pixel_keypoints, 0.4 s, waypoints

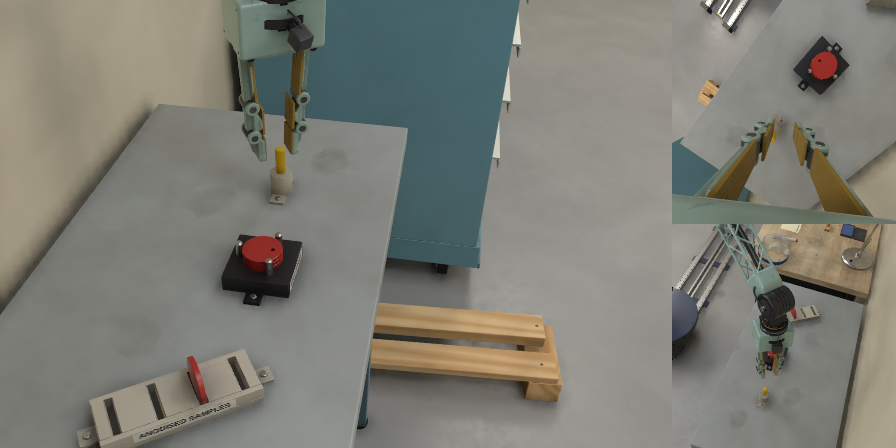R -91 -128 1073, -4 73 68, -91 25 -32, 38. Camera 700, 1 -78 -62

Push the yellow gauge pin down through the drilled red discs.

R444266544461357544426368544
